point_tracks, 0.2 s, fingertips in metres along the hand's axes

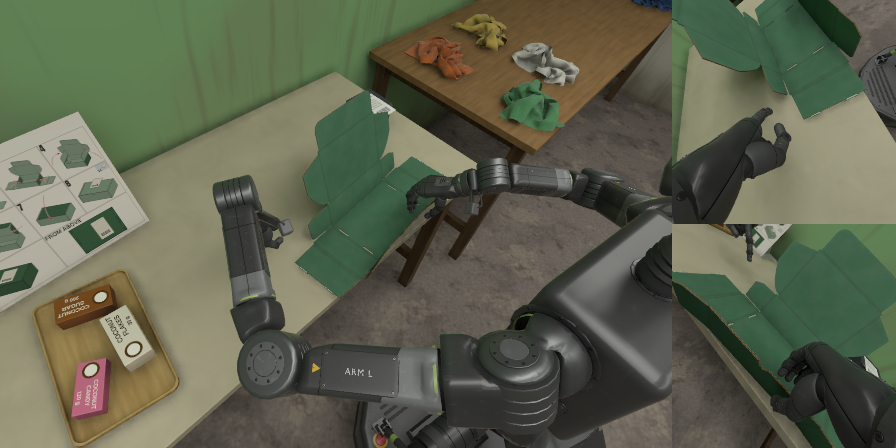R 230 -34 1065, -18 57 80, -90 -43 10, 29, tips 15 25 125, 21 69 125, 4 69 126, -13 69 122, -28 72 109. L -174 68 902, -26 79 55, -42 42 -80, 0, tips 38 -83 86, 27 -143 97, 5 -41 64, -10 -38 58, -21 -38 55. Base. Camera 1644, 10 -60 -79
0: (436.4, 181.7, 0.968)
1: (427.6, 214.3, 1.062)
2: (411.1, 206.7, 1.067)
3 thumb: (0.015, 0.025, 0.125)
4 index: (0.021, 0.069, 0.125)
5 middle: (0.004, 0.069, 0.126)
6 ring: (-0.013, 0.069, 0.122)
7 little: (-0.028, 0.072, 0.109)
10: (268.1, 210.1, 0.836)
11: (257.1, 254.5, 0.894)
12: (262.2, 250.3, 0.910)
13 thumb: (0.038, -0.083, 0.086)
14 index: (0.027, -0.143, 0.097)
15 middle: (0.005, -0.041, 0.064)
16 ring: (-0.010, -0.038, 0.058)
17 little: (-0.021, -0.038, 0.055)
base: (0.000, 0.000, 0.000)

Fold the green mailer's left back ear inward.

0: (435.7, 183.8, 0.973)
1: (427.0, 216.1, 1.068)
2: (410.5, 208.4, 1.072)
10: (268.0, 210.1, 0.836)
11: (257.1, 254.5, 0.894)
12: (262.1, 250.4, 0.910)
14 index: (0.027, -0.144, 0.097)
16 ring: (-0.010, -0.037, 0.059)
